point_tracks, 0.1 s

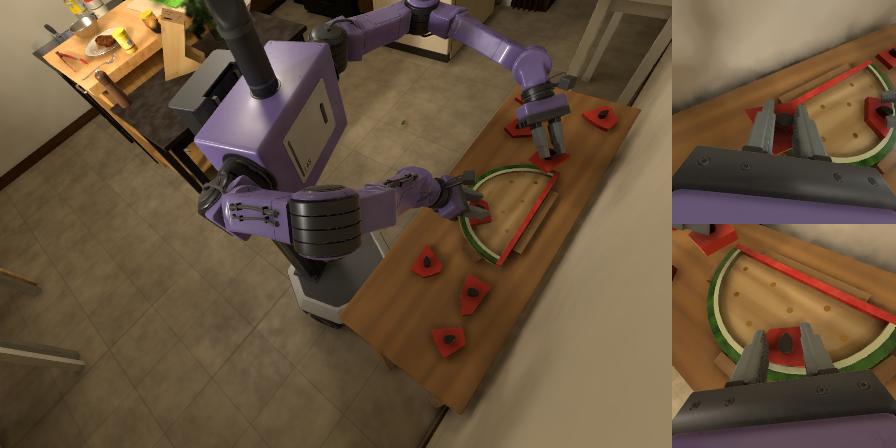R 351 -45 805, 89 17 43, 8 85 -51, 40. L 517 -175 787, 26 97 4, -96 26 9, 25. Base. Camera 773, -21 -50 -84
0: (441.5, 194.6, 0.754)
1: (474.4, 194.9, 0.820)
2: (481.9, 215.1, 0.790)
10: (538.8, 101.1, 0.782)
11: (541.2, 152.6, 0.789)
12: (560.2, 147.4, 0.784)
base: (0.000, 0.000, 0.000)

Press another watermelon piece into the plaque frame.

0: (439.7, 187.2, 0.750)
1: (476.5, 193.1, 0.807)
2: (479.7, 213.9, 0.778)
10: (534.3, 108.9, 0.771)
11: (536.8, 160.4, 0.779)
12: (546.0, 158.8, 0.776)
